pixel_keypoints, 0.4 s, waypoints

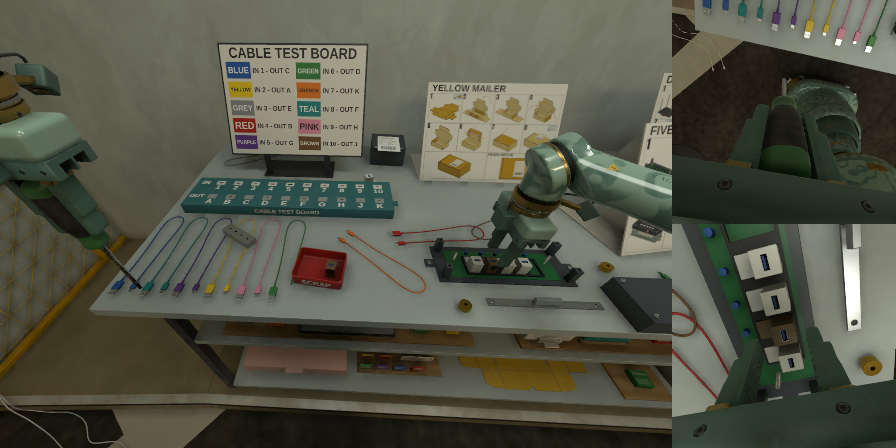R 345 59 536, 0 74 68, -5 68 -73, 41. L -307 -3 303, 0 74 68, 100 5 -5, 29. Base. Camera 474, 0 -74 -68

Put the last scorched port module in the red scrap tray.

R680496550648540541660572544 L152343499259496500229494499 B500500500
